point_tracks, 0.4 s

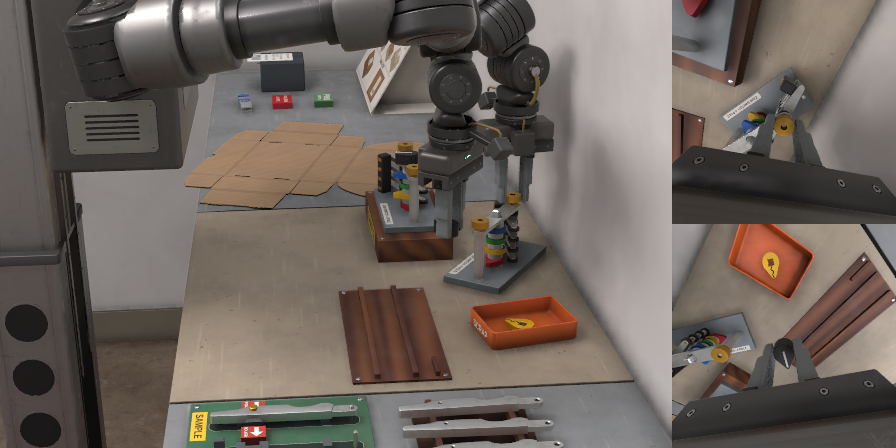R 162 1 1594, 1 93 37, -53 32 -78, 26. L 281 -48 1781, 2 93 37, 98 -9 18, 26. Base. Camera 730, -2 -93 -37
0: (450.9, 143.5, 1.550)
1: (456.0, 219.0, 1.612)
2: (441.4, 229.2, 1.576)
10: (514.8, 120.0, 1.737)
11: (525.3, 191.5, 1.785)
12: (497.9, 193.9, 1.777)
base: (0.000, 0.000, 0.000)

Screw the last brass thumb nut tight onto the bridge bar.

0: (451.1, 143.5, 1.550)
1: (452.1, 221.9, 1.602)
2: (445.7, 226.4, 1.586)
10: (515.0, 120.1, 1.736)
11: (522.0, 194.9, 1.771)
12: (501.6, 190.7, 1.790)
